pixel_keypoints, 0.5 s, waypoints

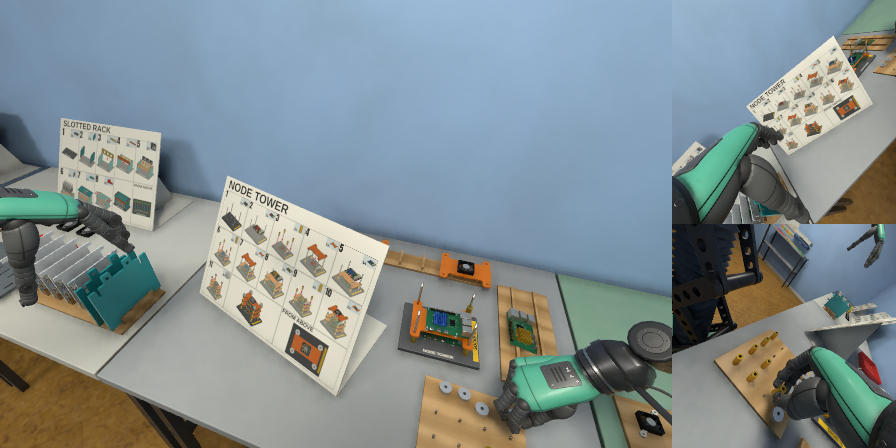R 289 311 505, -6 80 60, -100 -8 0, 3, tips 16 38 124, 24 55 125, 6 55 126, -10 41 58, -21 41 52. L -338 58 424, 0 80 59, -55 50 -67, 96, tips 15 12 123, 21 -106 124, 4 -106 125, -13 -107 122, -28 -104 102. Base. Head 5 34. Camera 611, 0 -80 -59

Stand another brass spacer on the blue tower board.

R691614567666685557656684556t500509498i499496499m500497498r500501499l500500500 L194447501 B500500500
